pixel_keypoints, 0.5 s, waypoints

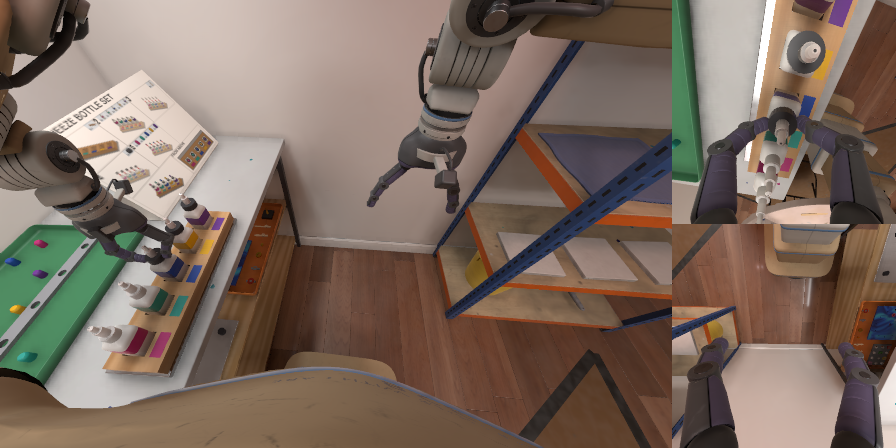R 141 -38 421, 0 62 79, -99 -8 7, 126, tips 0 -74 146, 0 74 147. L -378 65 467, 0 61 79, 97 -18 14, 27, tips 0 21 145, 0 -23 146. Base. Camera 1376, 0 -61 -79

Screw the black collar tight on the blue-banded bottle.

R595385500 L270488489332540493302547489t500508500i500493500 B500500499
